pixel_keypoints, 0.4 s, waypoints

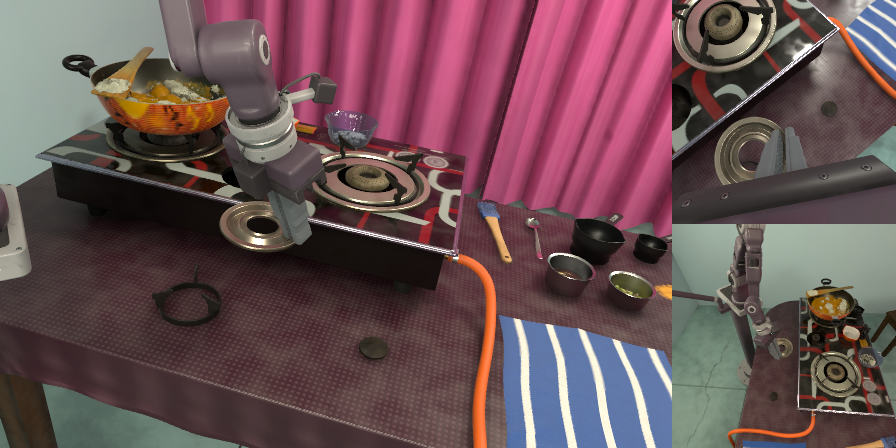R -51 7 700, 15 66 73, 75 41 -52, 7. Camera 535, 11 -85 -52

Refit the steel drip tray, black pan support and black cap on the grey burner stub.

R407320563421422557434430564
